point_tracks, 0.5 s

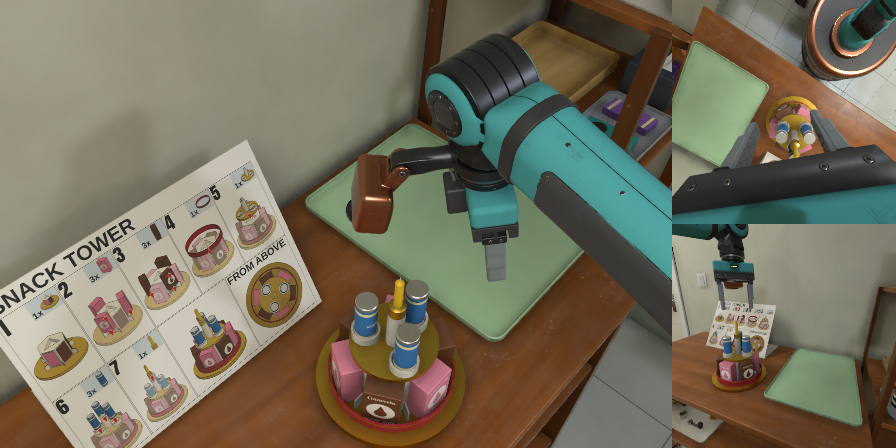R 181 23 782, 21 65 73, -1 75 -66, 70. Camera 918, -1 -66 -75
0: (485.4, 169.9, 0.695)
1: (484.3, 214.2, 0.812)
2: (495.8, 273.7, 0.752)

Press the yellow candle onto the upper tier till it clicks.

0: (492.5, 169.7, 0.695)
1: (491.4, 214.0, 0.812)
2: (503.4, 273.5, 0.752)
